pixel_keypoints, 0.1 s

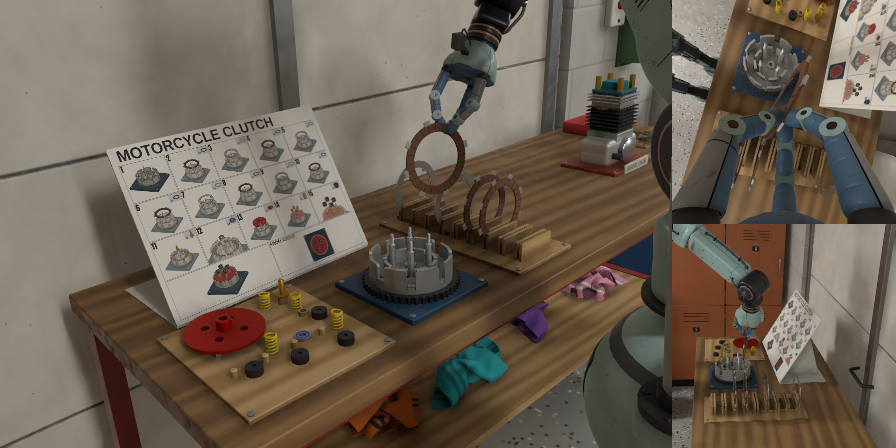R 194 -171 1073, -38 93 -3, -48 -17 86, 0, tips 0 -10 146, 6 4 145, -5 4 145. Base. Camera 1334, -6 -93 -37

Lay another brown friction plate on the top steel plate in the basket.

R641277482610360464604363471t500515492i483490488m516489488
